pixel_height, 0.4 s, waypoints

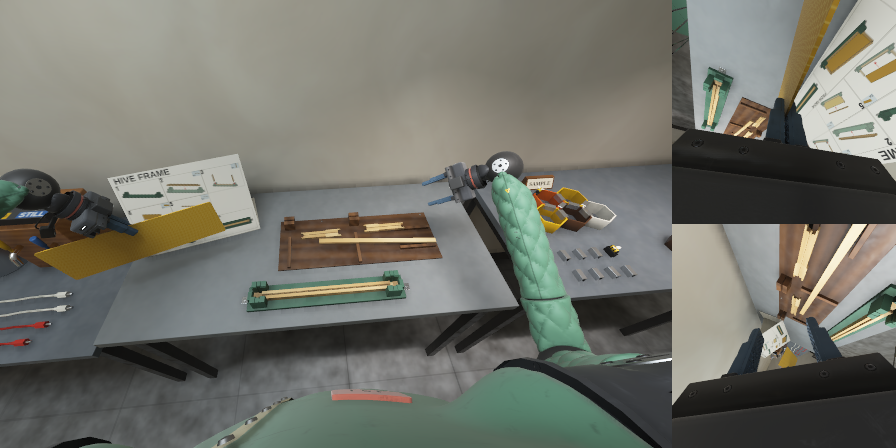R 303 567 599, -71 66 23, 28 57 -77, 57. L -573 561 442, 39 90 19, -43 0 90, 2. Head -9 50. Camera 809, 0 77 64, 100 0 0

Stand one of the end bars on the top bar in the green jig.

R414205151454515514500 L131229248500500500498
